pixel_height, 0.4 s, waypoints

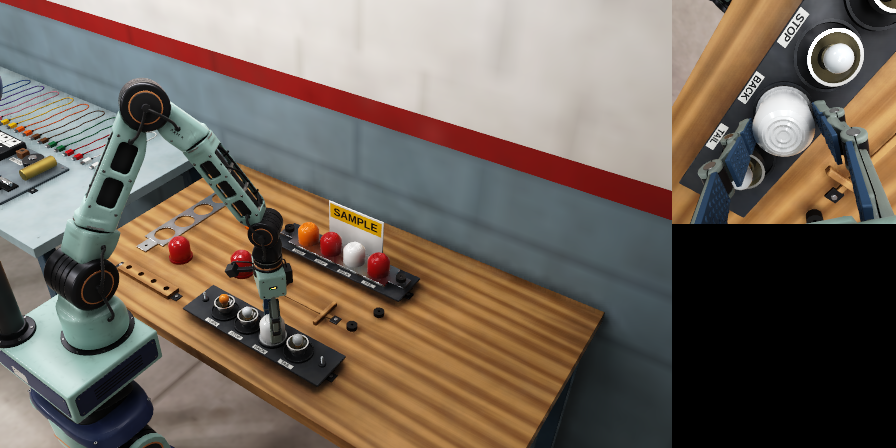R -159 1119 1130, -1 100 -1, -27 1 96, 65. Base. Camera 1190, 0 59 81, 100 1 0

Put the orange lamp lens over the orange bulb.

R271322074500500499505 B500501500
